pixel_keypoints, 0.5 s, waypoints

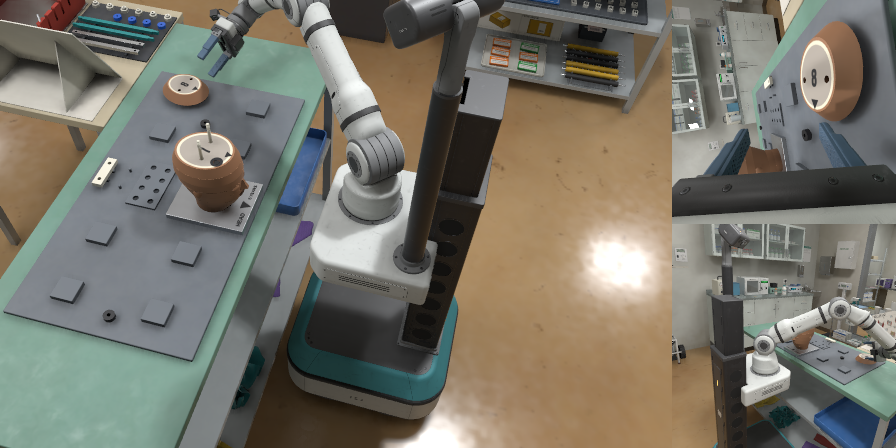R -358 -447 1815, -54 82 -19, 14 31 94, 80. Base. Camera 1293, 3 -61 -79

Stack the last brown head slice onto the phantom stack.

R392222547361241539370277532 B500500500
